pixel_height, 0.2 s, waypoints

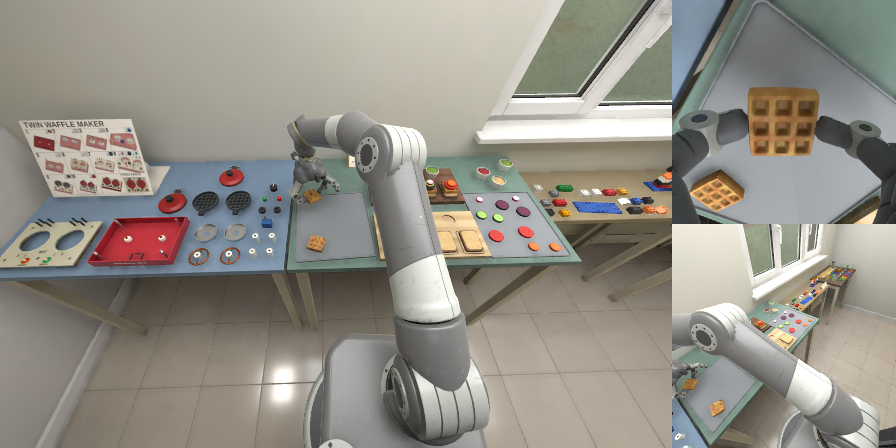R -93 706 684, 1 100 1, 81 -2 59, 50, tips 0 -39 163, 30 104 172, 0 35 162, -30 104 172. Base. Camera 778, 0 79 61, 100 0 0

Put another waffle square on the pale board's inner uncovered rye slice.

R334195103500480500486t500503499i500500500m500497499r500500500 B500500500
